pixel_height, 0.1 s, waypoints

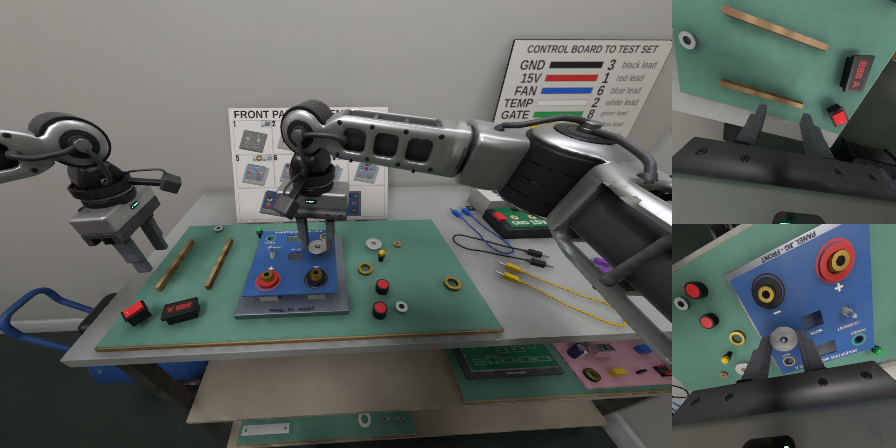R -35 287 320, 0 100 0, -99 0 11, 36. L -343 297 299, 0 100 0, 12 0 -99, 47. Base. Camera 376, 0 60 80, 100 0 0

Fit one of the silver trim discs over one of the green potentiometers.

R317245081500500500492 L151253079 B500500500
